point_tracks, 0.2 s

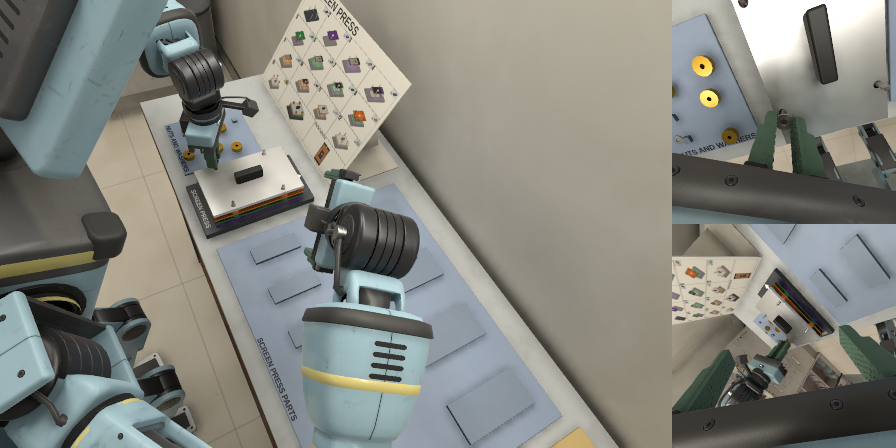R -20 -14 643, -30 -16 94, -26 96 8, 110. L -256 -137 889, -10 54 83, -6 83 -55, 16. Base. Camera 1631, 10 -54 -83
0: (347.2, 226.9, 0.530)
1: (332.7, 172.0, 0.638)
2: (310.3, 254.8, 0.648)
10: (203.6, 113.6, 0.789)
11: (210.5, 163.8, 0.879)
12: (214.2, 150.8, 0.899)
base: (0.000, 0.000, 0.000)

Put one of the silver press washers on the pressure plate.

0: (347.3, 226.9, 0.530)
1: (332.8, 172.0, 0.638)
2: (310.4, 254.8, 0.648)
10: (204.3, 115.0, 0.793)
11: (211.3, 164.3, 0.884)
12: (214.7, 152.3, 0.902)
